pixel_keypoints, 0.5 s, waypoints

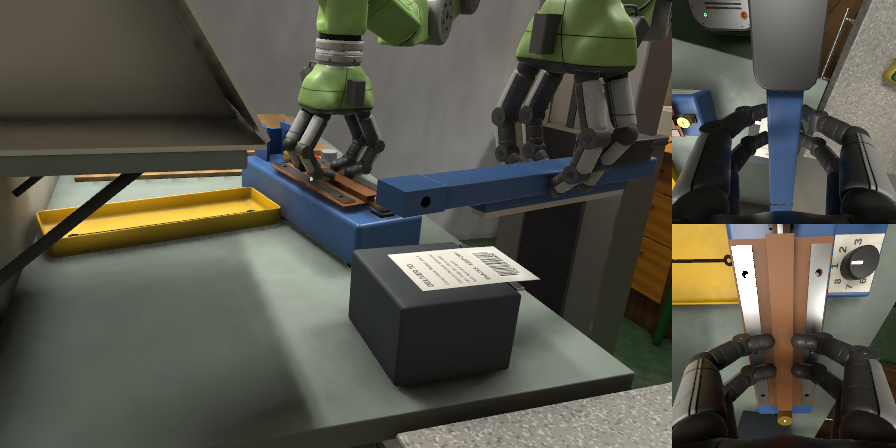R -5 -61 789, -5 94 35, 85 -14 51, 15, tips 19 -16 130, 18 15 130, -18 15 130, -18 -16 130. L 196 -47 535, -5 94 35, 52 32 -79, 29, tips 18 22 146, 18 -23 146, -18 -23 146, -18 22 146. Base. Camera 292, 5 -94 -35

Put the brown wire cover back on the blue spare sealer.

R500302503489438507502435498t500508495i501487492m501487493r501514492 L739212501729426512699411490t500467483i501546472m501545473r501454472 B500500500
